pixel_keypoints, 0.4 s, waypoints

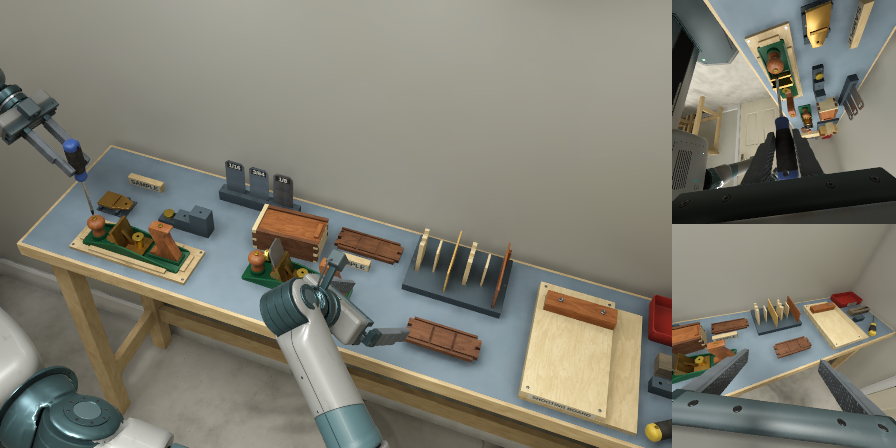R 68 153 1194, 52 12 84, 67 55 -49, 128. L -555 -127 1430, 70 70 14, 50 -61 62, 32. Base. Camera 1200, 4 -69 -72

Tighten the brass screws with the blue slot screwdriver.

R502625500509589500566666500 L199353502245408495238416509 B500500500
